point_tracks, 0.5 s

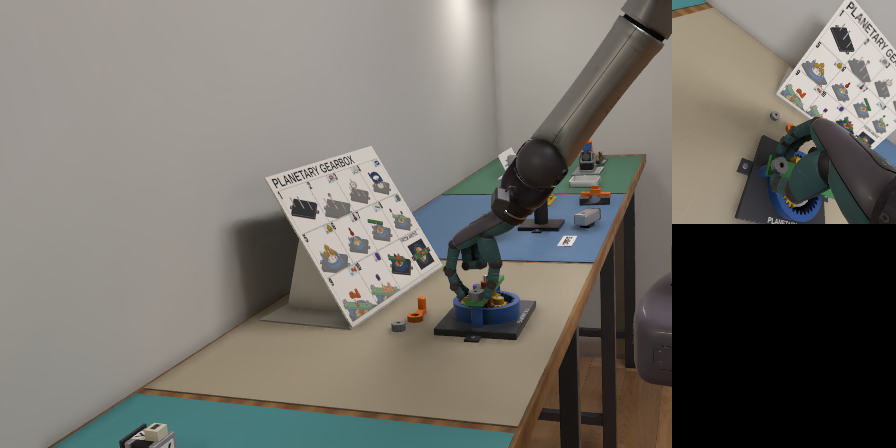R 225 107 1366, 8 98 20, -84 -4 55, 28, tips 15 25 124, 24 68 125, 6 68 125, -10 40 66, -22 39 59. Camera 467, -8 -98 -20
0: (470.4, 216.8, 1.342)
1: (487.7, 290.5, 1.353)
2: (460.3, 288.0, 1.379)
3: (0.015, 0.025, 0.124)
4: (0.024, 0.068, 0.125)
5: (0.006, 0.068, 0.125)
6: (-0.010, 0.040, 0.066)
7: (-0.022, 0.039, 0.059)

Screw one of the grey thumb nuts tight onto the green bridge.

0: (470.4, 216.7, 1.343)
1: (484.4, 290.1, 1.356)
2: (463.2, 288.1, 1.377)
3: (0.015, 0.028, 0.124)
4: (0.024, 0.061, 0.126)
5: (0.006, 0.061, 0.125)
6: (-0.010, 0.041, 0.066)
7: (-0.021, 0.039, 0.059)
